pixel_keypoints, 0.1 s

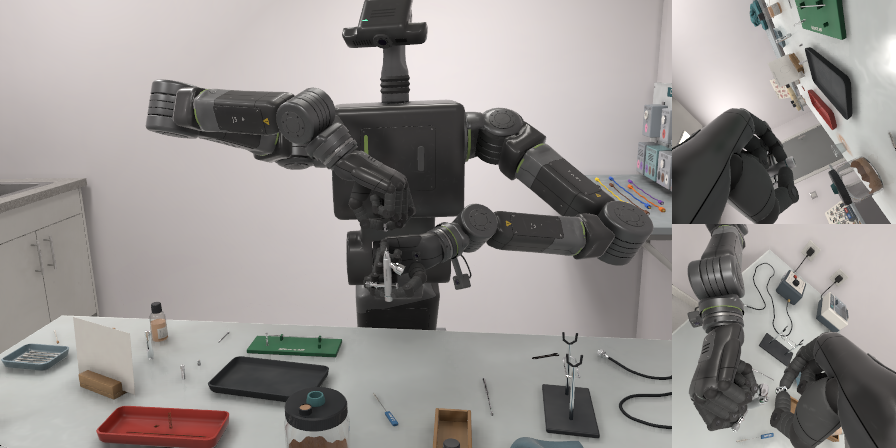R 81 14 967, 11 97 23, 97 -5 -24, 0, tips 17 35 106, 19 53 108, 6 44 68, -10 41 60, -21 40 55. L 79 115 987, -36 51 -78, 92 5 -38, 0, tips 18 -35 106, 19 -55 108, 7 -45 62, -11 -43 55, -23 -42 51. Base. Camera 502, -4 -97 -24

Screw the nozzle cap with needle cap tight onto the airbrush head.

R544402501543514501558513500t500502499i500498499m500500500r500500500l501500500 L568544500552604501543604499t502484491i504515489m500500499r500500500l501500499
